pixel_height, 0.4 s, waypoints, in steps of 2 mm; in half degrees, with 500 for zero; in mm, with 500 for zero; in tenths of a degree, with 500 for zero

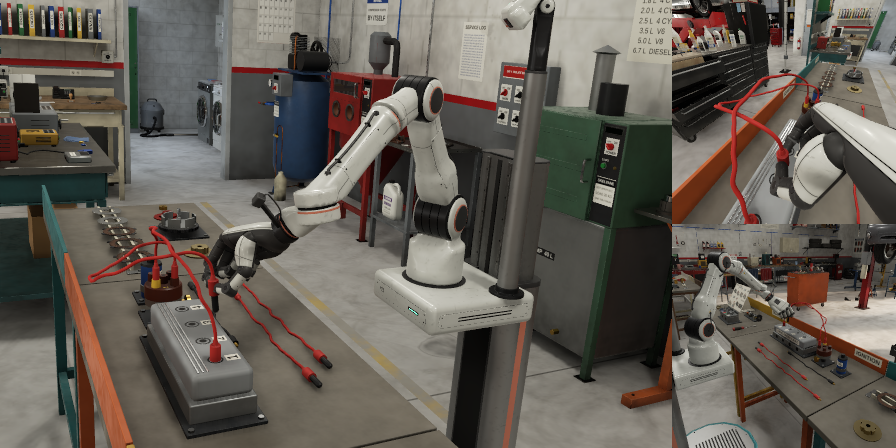R -224 531 1351, -46 83 -31, -57 0 82, 7, tips 24 43 154, 26 80 157, 9 64 89, -15 61 80, -31 59 72. Base. Camera 1622, 2 26 96, 100 -6 0

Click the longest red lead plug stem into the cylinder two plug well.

R199309526497498504493t502516494i503484491m500500500r500500500l501500500 B500500500
